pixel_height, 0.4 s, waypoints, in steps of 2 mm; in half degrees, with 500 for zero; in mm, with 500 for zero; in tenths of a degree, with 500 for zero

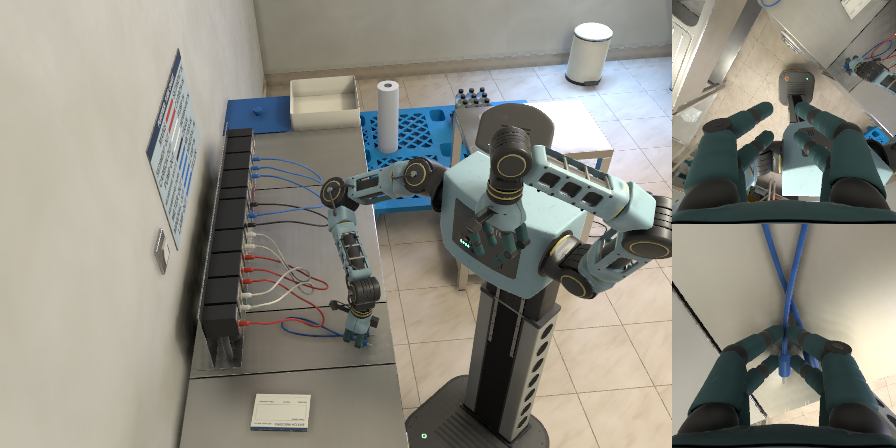R -23 1435 1109, -14 99 6, 38 0 93, 1, tips 19 -8 132, 19 10 132, -19 13 130, -19 -12 130. L 252 826 833, 0 100 0, -66 0 75, 22, tips 19 19 131, 19 -19 131, -19 -19 131, -19 19 132. Base. Camera 2325, -4 67 75, 100 6 0

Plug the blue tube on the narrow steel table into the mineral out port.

R356324510483547474499t500517492i500476488m500481492r500519492 L494249750500500500501t500500501i500499500 B500500500
